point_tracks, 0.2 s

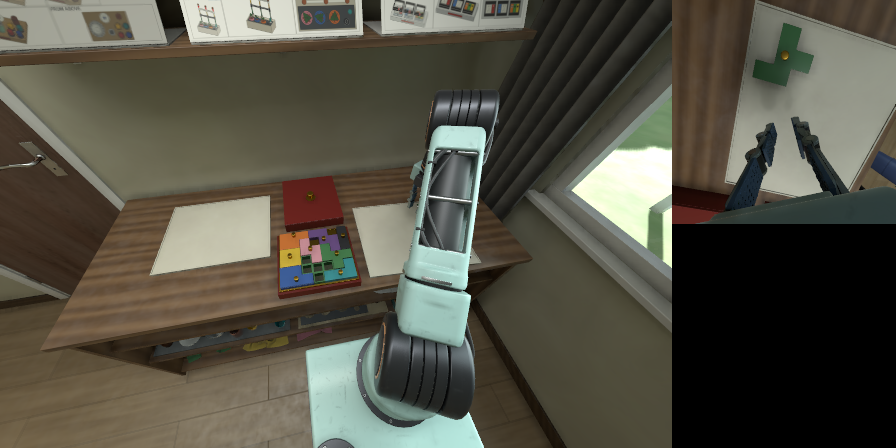R 315 -73 890, 0 64 77, 62 60 -50, 29. Base. Camera 734, 0 -64 -77
0: (423.8, 181.1, 0.798)
1: (409.5, 201.3, 0.902)
2: (419.4, 208.3, 0.878)
base: (0.000, 0.000, 0.000)

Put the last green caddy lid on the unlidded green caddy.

0: (437.3, 178.1, 0.818)
1: (422.0, 198.1, 0.923)
2: (431.9, 204.8, 0.898)
